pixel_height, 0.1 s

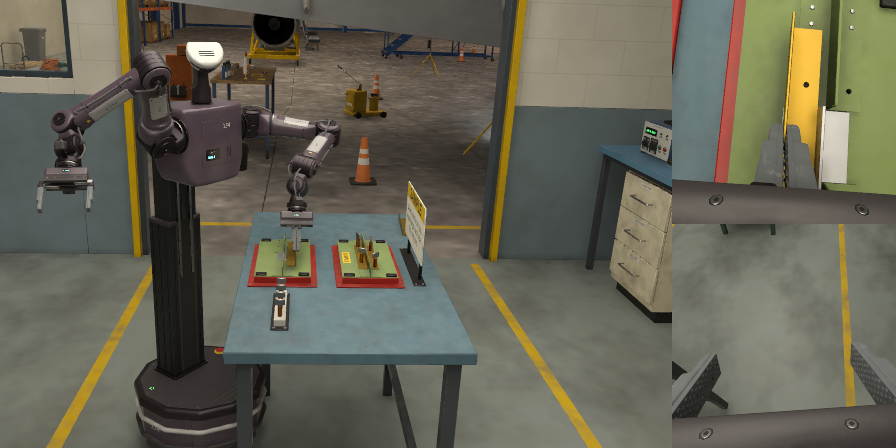R -706 538 1694, 17 60 -78, -97 -1 -22, 110. L -109 787 2110, 2 89 -46, -100 0 -5, 2. Base. Camera 853, 1 31 95, 100 -3 0

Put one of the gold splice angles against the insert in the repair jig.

R064206315500500500500 L293246066500500500499 B500500500
